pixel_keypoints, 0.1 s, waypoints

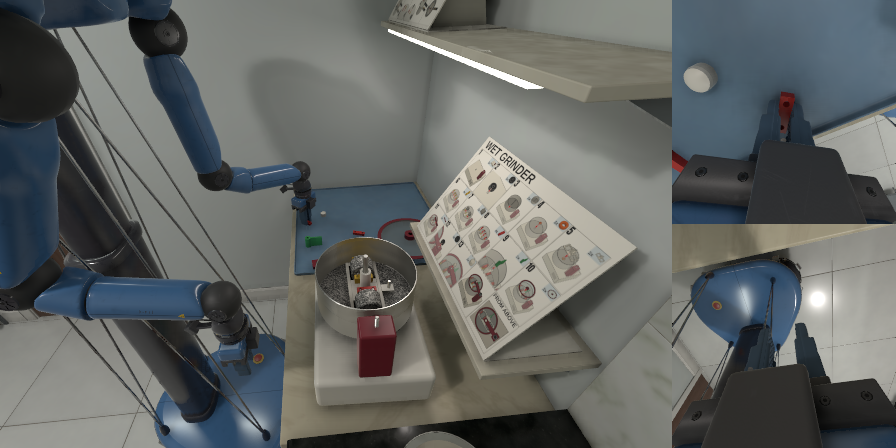R -212 326 722, 3 80 59, 8 59 -80, 26. L -123 -15 1270, 4 80 60, -58 50 -64, 13. Base. Camera 758, -4 -80 -59

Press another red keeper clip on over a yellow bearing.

R397660501 L467456500466497497473489503 B500500500
